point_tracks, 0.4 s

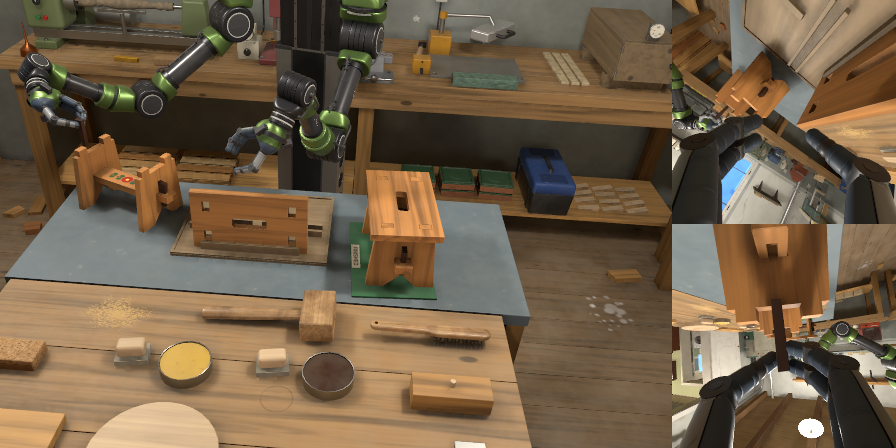R -718 -284 1717, 82 57 -7, 42 -52 75, 6, tips 0 -13 144, 12 10 146, -12 10 146. L -251 -163 1553, -79 46 41, 26 85 -45, 47, tips 0 33 145, 12 -32 146, -12 -32 146. Base. Camera 1882, 4 -82 -57
0: (43.2, 97.3, 1.725)
1: (73.8, 122.9, 1.708)
2: (80.5, 119.3, 1.727)
3: (0.000, -0.013, 0.144)
4: (0.012, 0.010, 0.146)
5: (-0.012, 0.010, 0.146)
10: (270.7, 133.4, 1.503)
11: (237.9, 169.0, 1.538)
12: (232.8, 147.6, 1.568)
13: (0.000, 0.033, 0.145)
14: (0.012, -0.032, 0.146)
15: (-0.012, -0.032, 0.146)
base: (0.000, 0.000, 0.000)

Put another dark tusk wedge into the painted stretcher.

0: (43.2, 97.3, 1.725)
1: (74.6, 122.6, 1.710)
2: (79.8, 119.7, 1.724)
3: (0.000, 0.012, 0.131)
4: (0.012, -0.013, 0.134)
5: (-0.012, -0.012, 0.135)
10: (265.1, 119.3, 1.437)
11: (247.4, 167.0, 1.478)
12: (248.9, 151.7, 1.530)
15: (-0.012, -0.031, 0.146)
